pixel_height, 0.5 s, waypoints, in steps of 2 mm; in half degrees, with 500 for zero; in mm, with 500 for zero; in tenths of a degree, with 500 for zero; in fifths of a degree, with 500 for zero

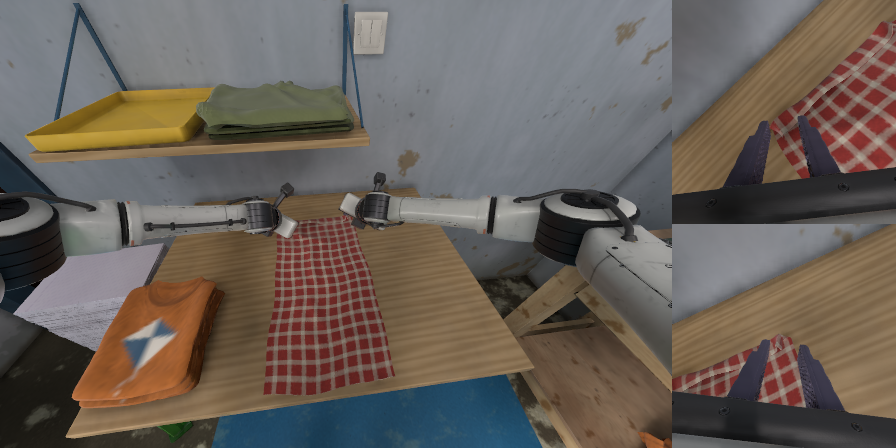R 57 484 562, -13 69 71, 89 40 -23, 39. L -167 485 537, -1 69 72, 88 35 -32, 38. Base. Head -6 43. Camera 1380, 0 68 73, 100 0 0

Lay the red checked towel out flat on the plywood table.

R353216448488529532497 L287221448498543537497 B500500500
